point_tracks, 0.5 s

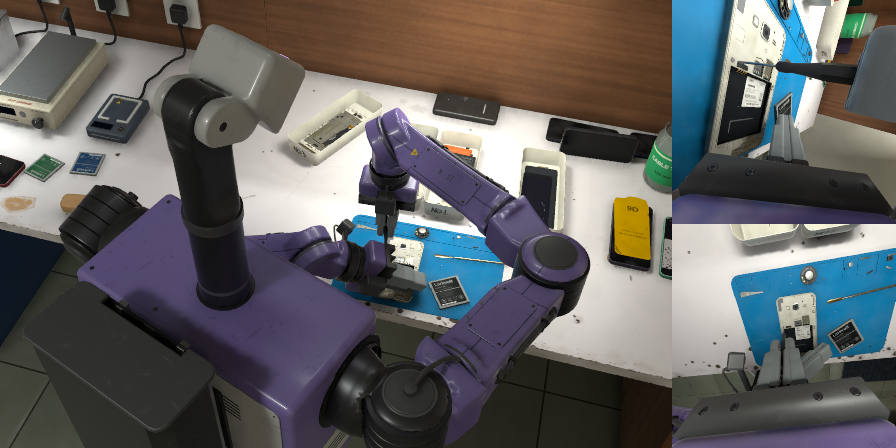R 89 5 1418, 0 67 75, 98 16 -14, 7. L 144 100 1422, 88 26 40, 47 -54 -69, 0. Base. Camera 1165, 0 -66 -75
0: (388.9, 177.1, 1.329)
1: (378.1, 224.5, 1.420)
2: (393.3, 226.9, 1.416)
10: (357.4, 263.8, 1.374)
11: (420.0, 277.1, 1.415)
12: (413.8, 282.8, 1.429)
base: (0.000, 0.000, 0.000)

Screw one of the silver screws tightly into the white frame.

0: (389.5, 177.1, 1.328)
1: (383.5, 229.1, 1.412)
2: (388.8, 221.6, 1.424)
10: (357.3, 263.7, 1.374)
11: (419.9, 277.0, 1.415)
12: (413.8, 282.6, 1.429)
base: (0.000, 0.000, -0.001)
